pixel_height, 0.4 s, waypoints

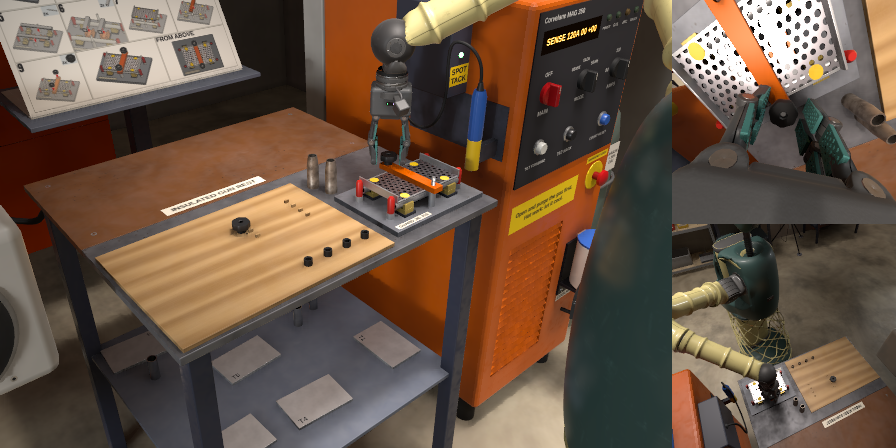R 106 561 1223, -1 100 0, -100 -1 9, 46. Camera 646, 0 52 86, 100 1 0

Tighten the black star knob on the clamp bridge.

R387151085500475500476
